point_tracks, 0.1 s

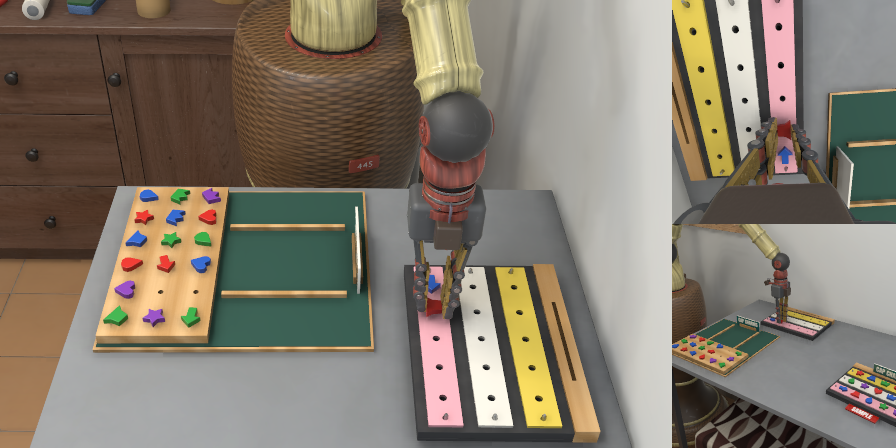R 135 100 1162, -1 77 64, -100 -2 0, 21. Base. Camera 871, 1 -77 -64
0: (442.4, 229.5, 1.085)
1: (449.0, 296.7, 1.162)
2: (419.1, 296.1, 1.162)
base: (0.000, 0.000, 0.000)

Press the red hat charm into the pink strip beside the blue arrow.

0: (441.7, 232.9, 1.090)
1: (445.2, 299.5, 1.167)
2: (421.4, 299.0, 1.167)
